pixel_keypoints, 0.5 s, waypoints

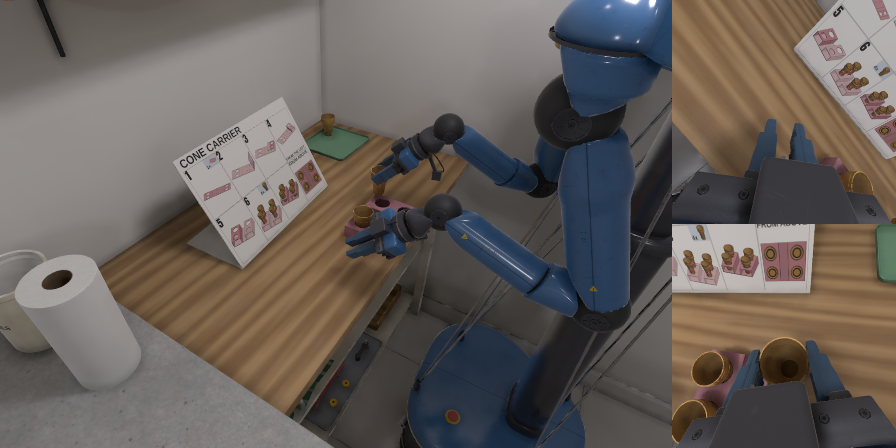R 121 -141 1125, -69 41 59, 27 -61 74, 52. L 39 54 926, -78 35 52, -6 -87 49, 20. Base. Camera 1591, 0 -77 -64

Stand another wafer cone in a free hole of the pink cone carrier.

R582400488545442491549424486 L561507500 B500500500
